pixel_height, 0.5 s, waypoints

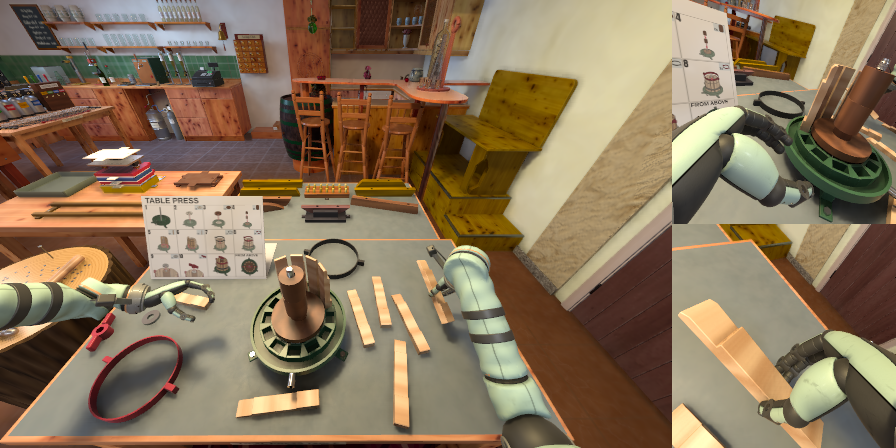R 290 546 381, -37 92 14, 89 30 34, 25, tips 12 17 104, 20 55 106, 6 55 105. L -323 488 299, 81 47 -35, -39 -2 -92, 42, tips 13 -12 104, 20 -67 105, 6 -67 105. Base. Head 0 32. Camera 631, 0 62 79, 100 0 0

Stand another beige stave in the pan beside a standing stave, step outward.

R415291124544463539485t502521494i498489497m499491496 L200307143500500500501t500501500i500500500m500500500 B500500500 E499500
